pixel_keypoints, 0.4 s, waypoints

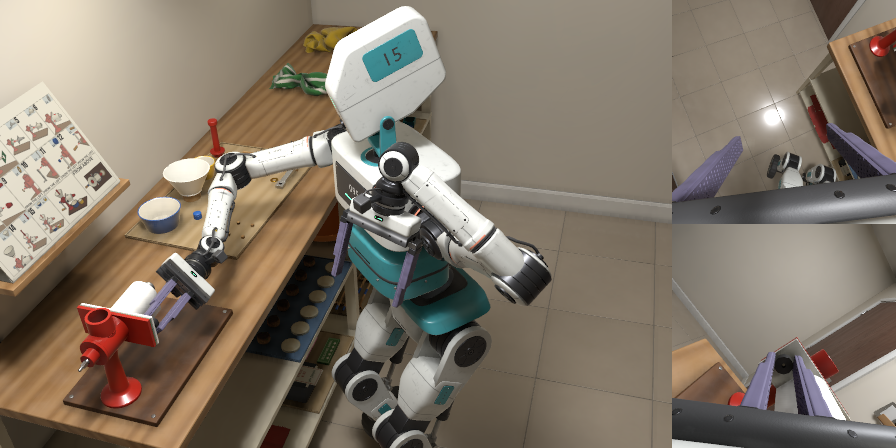R -393 210 1668, -34 56 -76, -68 -70 -21, 28. L 61 116 1490, -20 88 44, -82 -39 41, 128. Base. Camera 1264, -7 -82 -56

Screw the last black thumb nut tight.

R346593500322648498316640503 L544507500 B500500500
